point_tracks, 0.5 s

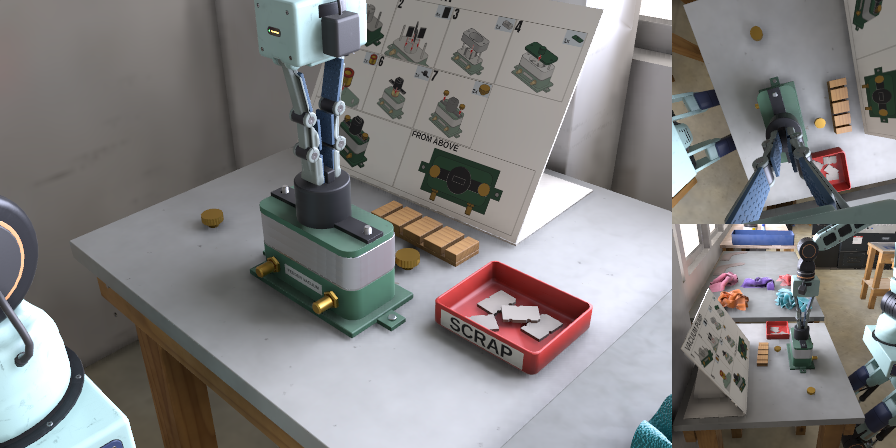R -17 -67 791, 4 86 52, 72 -38 58, 11. Camera 513, -5 -86 -51
0: (313.0, 51.4, 0.730)
1: (308.9, 165.2, 0.783)
2: (330.0, 155.6, 0.800)

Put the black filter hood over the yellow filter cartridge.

0: (316.7, 53.1, 0.731)
1: (315.9, 164.9, 0.787)
2: (329.5, 158.7, 0.798)
